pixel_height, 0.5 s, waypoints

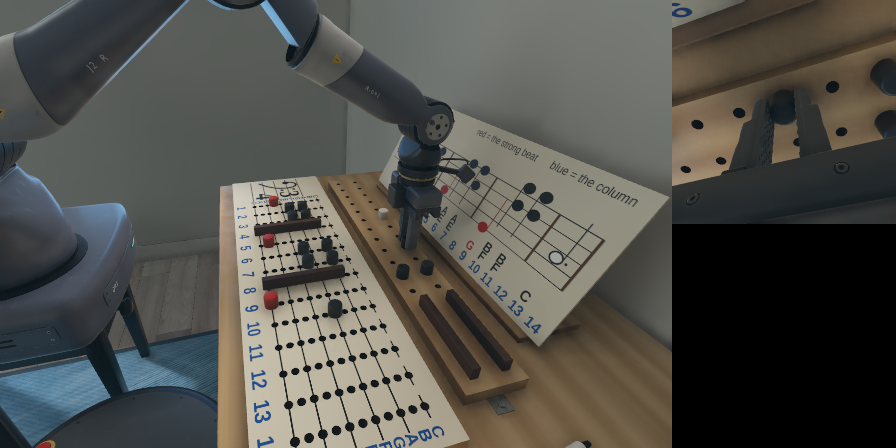R 142 364 569, -1 100 0, 26 0 -97, 20. Base. Camera 383, 1 50 86, 100 -1 0

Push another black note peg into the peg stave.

R404224063500500500480 B500500500
